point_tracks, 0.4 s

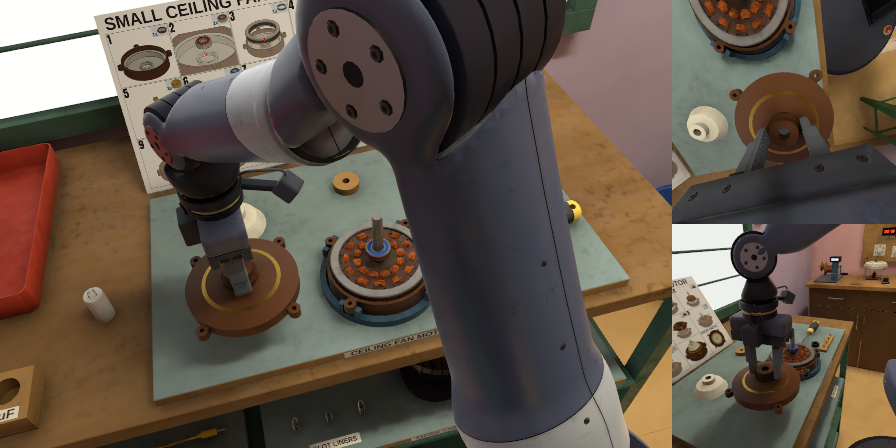R -123 56 707, 8 67 74, 29 69 -66, 46. Base. Camera 674, -8 -68 -73
0: (214.3, 200.5, 0.619)
1: (232.1, 248.6, 0.729)
2: (241.6, 288.1, 0.685)
base: (0.000, 0.000, 0.000)

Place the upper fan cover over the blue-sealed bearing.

0: (269.9, 140.4, 0.589)
1: (280.7, 202.8, 0.696)
2: (291.9, 235.2, 0.658)
